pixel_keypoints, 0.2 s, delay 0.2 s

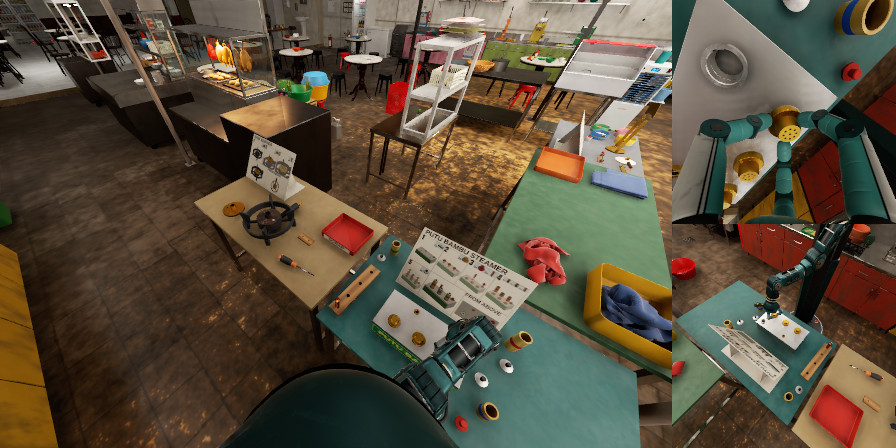R 378 443 755, -16 83 54, -53 38 -75, 35, tips 0 -25 151, 24 14 152, -21 12 151. Base. Camera 971, 0 -69 -72

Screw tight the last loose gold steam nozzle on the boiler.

R615661506601681509616708492t500495502i502501500m495502501 B500500500
